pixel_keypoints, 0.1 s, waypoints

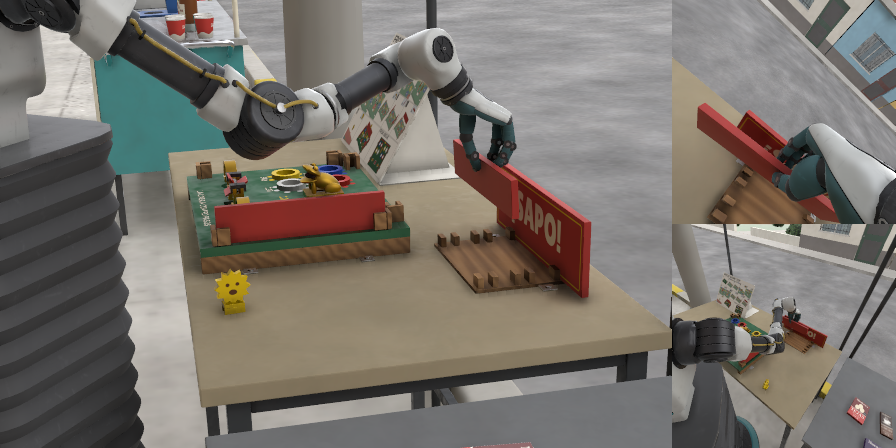R 252 -105 1710, 4 95 32, 96 -13 25, 7, tips 16 34 124, 21 57 126, 4 56 125, -13 55 121, -27 54 109. Base. Camera 600, -4 -95 -31

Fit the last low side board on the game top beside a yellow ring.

R646303503641407502652406501t500515495i499492497m500496498r501498500l500500500 B506505527
